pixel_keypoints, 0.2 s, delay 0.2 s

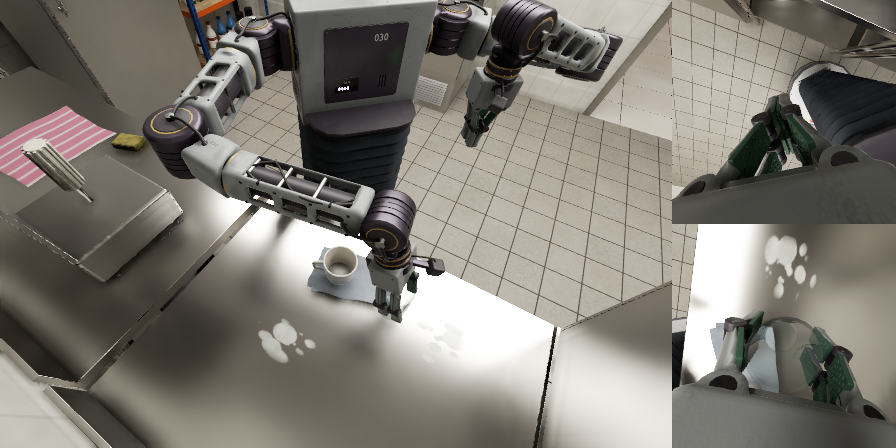R 127 152 617, 21 68 71, -54 68 -49, 62. L 317 -210 704, -2 57 82, -100 4 -5, 0. Camera 705, 2 -57 -82

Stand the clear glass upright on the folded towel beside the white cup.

R543513601556546584541583596 L655294500628366500637366500
